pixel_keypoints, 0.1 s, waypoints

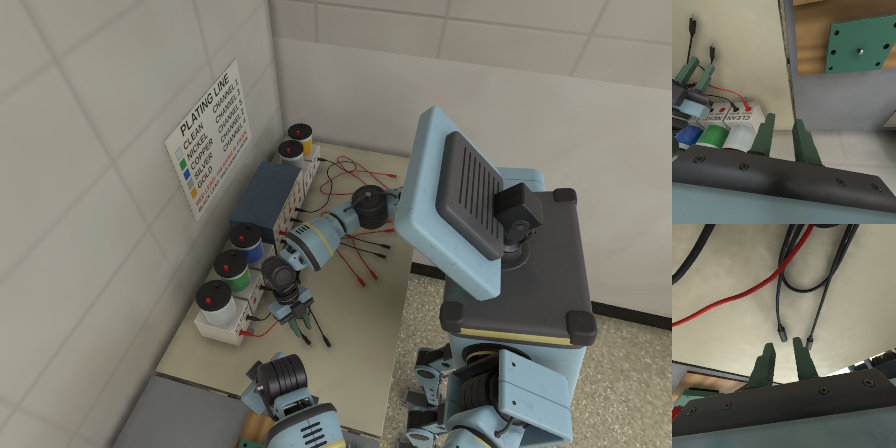R -95 299 1130, 27 83 48, 77 -49 42, 26. L -167 349 864, -35 39 85, -58 62 -53, 26. Base. Camera 1109, 1 -64 -77

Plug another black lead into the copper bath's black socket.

R455619513461672512474658512 L435733501416751500430725500 B500500500
